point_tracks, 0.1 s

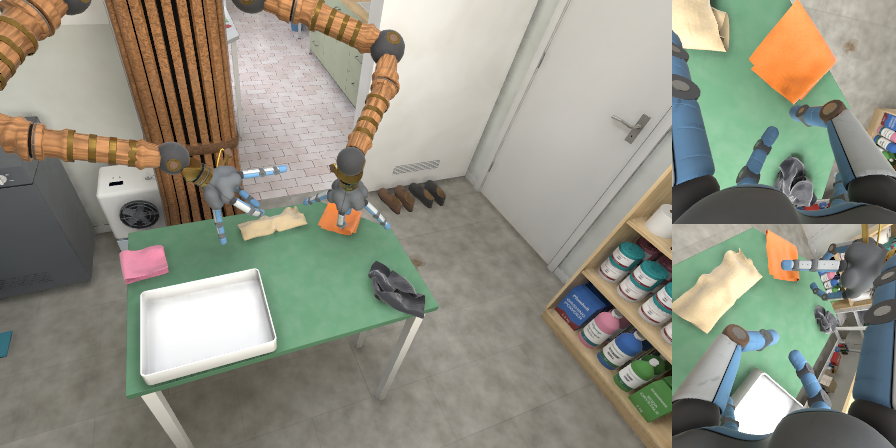R -240 -50 1150, 62 41 67, 44 52 -73, 28, tips 0 -24 179, 144 0 160, 0 24 179, -146 0 158. L 34 -25 1312, -3 54 84, 32 -79 52, 30, tips 0 25 179, 146 0 157, 0 -25 179, -146 0 157. Base. Camera 1860, 9 -70 -70
0: (223.7, 187.7, 1.070)
1: (253.8, 202.6, 1.168)
2: (258.3, 210.4, 1.133)
3: (0.000, -0.024, 0.179)
4: (0.144, 0.000, 0.160)
5: (0.000, 0.024, 0.179)
6: (-0.146, 0.000, 0.158)
10: (346.8, 194.9, 1.211)
11: (347.0, 210.2, 1.325)
12: (342.5, 221.5, 1.299)
13: (0.000, 0.025, 0.179)
14: (0.146, 0.000, 0.157)
15: (0.000, -0.025, 0.179)
16: (-0.146, 0.000, 0.157)
base: (0.000, 0.000, 0.000)

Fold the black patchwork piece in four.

0: (223.7, 187.7, 1.070)
1: (253.7, 202.6, 1.168)
2: (258.3, 210.5, 1.133)
4: (0.147, 0.000, 0.156)
10: (353.2, 194.4, 1.193)
11: (352.2, 211.8, 1.304)
12: (348.3, 223.0, 1.275)
14: (0.145, 0.000, 0.158)
16: (-0.145, 0.000, 0.158)
